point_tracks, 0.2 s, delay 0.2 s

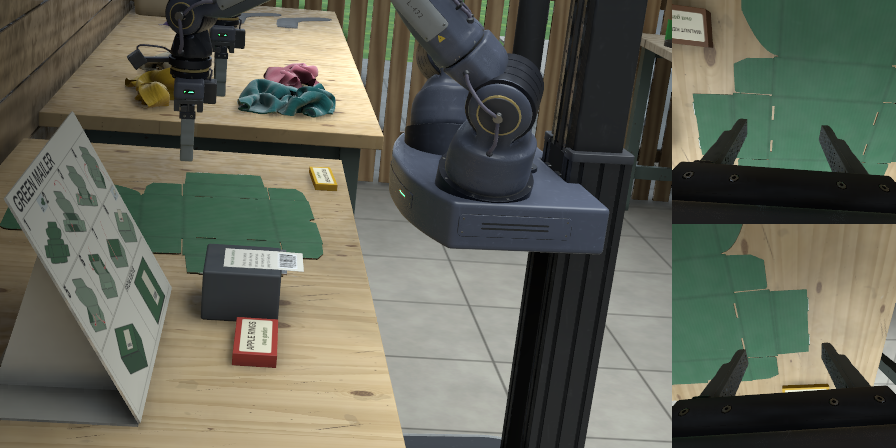R -228 -270 2195, -7 96 27, -13 -28 95, 84. L -250 -131 1873, -9 93 35, -11 -36 92, 82. Base. Camera 637, 9 -95 -31
0: (221.2, 23.6, 2.163)
1: (219.2, 89.6, 2.146)
2: (217.8, 81.2, 2.245)
10: (188.6, 74.2, 1.830)
11: (186.0, 135.5, 1.920)
12: (185.5, 153.7, 1.826)
base: (0.000, 0.000, 0.000)

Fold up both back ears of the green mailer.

0: (186.8, 66.4, 2.134)
1: (184.3, 133.0, 2.118)
2: (184.3, 124.2, 2.210)
10: (176.0, 114.7, 1.801)
11: (173.6, 174.5, 1.890)
12: (172.4, 195.2, 1.801)
